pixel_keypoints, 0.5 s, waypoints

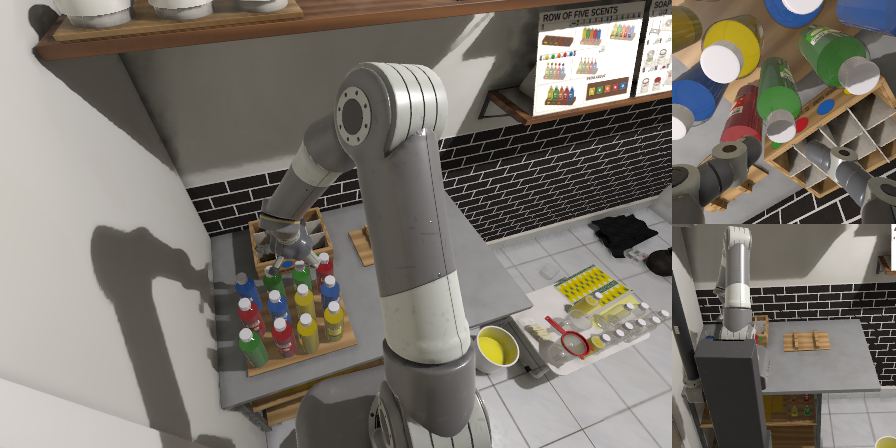R -114 103 936, 3 44 90, -89 -40 23, 38, tips 0 -32 176, 30 121 161, 0 29 178, -30 124 157. Base. Camera 1029, 0 -65 -76

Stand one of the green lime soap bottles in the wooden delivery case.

R456533517469559516455549514t500504500i500504496m500498500r500501499 B501500499
